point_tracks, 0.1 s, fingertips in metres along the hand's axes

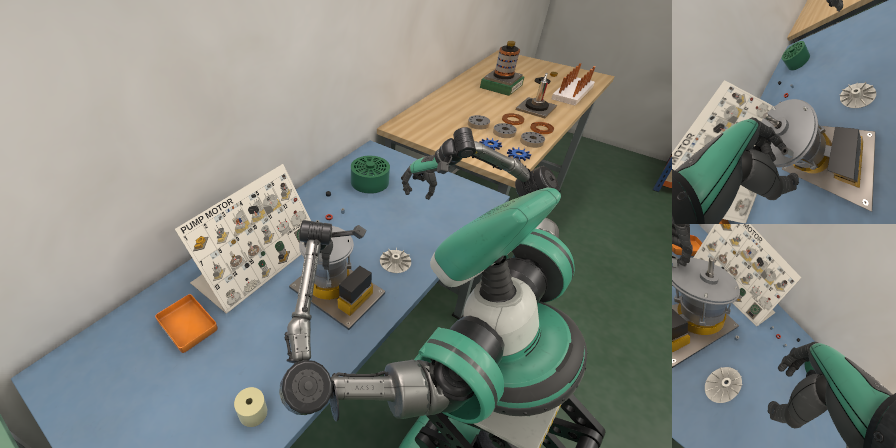R 251 -96 1292, 3 75 66, -86 -32 40, 47, tips 15 16 124, 24 78 126, 6 78 125, -10 40 66, -21 39 59. L -29 95 1167, 4 75 66, 7 66 -75, 23, tips 15 -22 125, 15 -76 126, 6 -44 75, -10 -41 66, -21 -39 60. Base. Camera 1056, -3 -75 -66
0: (421.6, 158.0, 1.212)
1: (427.9, 194.7, 1.278)
2: (407.2, 188.3, 1.305)
3 thumb: (0.015, 0.016, 0.124)
4 index: (0.024, 0.078, 0.126)
5 middle: (0.006, 0.078, 0.125)
6 ring: (-0.010, 0.040, 0.066)
7 little: (-0.021, 0.039, 0.059)
10: (321.6, 224.9, 1.087)
11: (324.8, 263.1, 1.151)
12: (324.1, 251.8, 1.183)
13 thumb: (0.015, -0.022, 0.125)
14 index: (0.015, -0.076, 0.126)
15 middle: (0.006, -0.044, 0.075)
16 ring: (-0.010, -0.041, 0.066)
17 little: (-0.021, -0.039, 0.060)
base: (0.000, 0.000, 0.000)

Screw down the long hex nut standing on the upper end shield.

0: (421.6, 158.0, 1.212)
1: (427.9, 194.8, 1.278)
2: (407.2, 188.3, 1.305)
4 index: (0.024, 0.078, 0.125)
6 ring: (-0.010, 0.040, 0.065)
10: (323.8, 224.7, 1.088)
11: (326.9, 262.7, 1.152)
12: (326.1, 252.0, 1.183)
13 thumb: (0.016, -0.022, 0.125)
14 index: (0.016, -0.070, 0.126)
17 little: (-0.021, -0.039, 0.059)
